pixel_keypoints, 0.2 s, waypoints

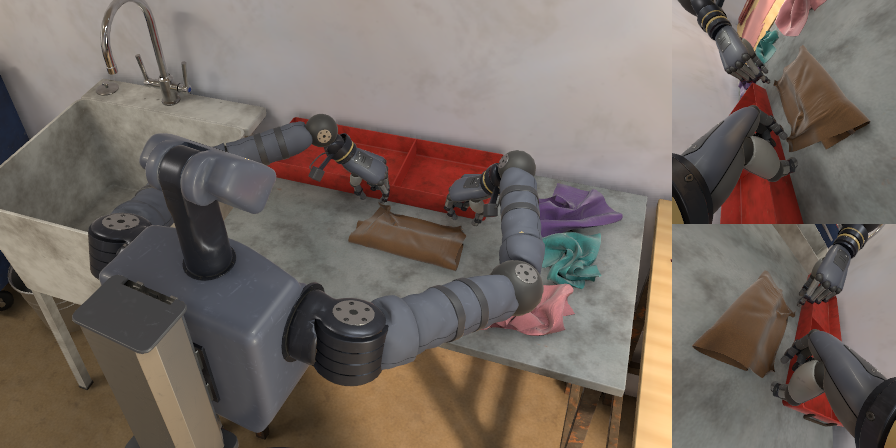R 293 -13 1584, 14 60 78, -88 -28 38, 19, tips 15 23 124, 15 71 125, 6 44 74, -10 40 66, -21 39 60. L 87 -64 1656, 13 57 81, -94 -18 28, 19, tips 15 -23 124, 16 -71 125, 6 -44 74, -10 -40 66, -22 -39 59. Base. Camera 1141, -6 -73 -68

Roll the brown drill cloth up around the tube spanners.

R629431490638490488619480491t501497500i499502500m500500500r500500499l500500500 L526401494520448494540453494t500502500i499498500m500500499r500500500l501500500 B500500500
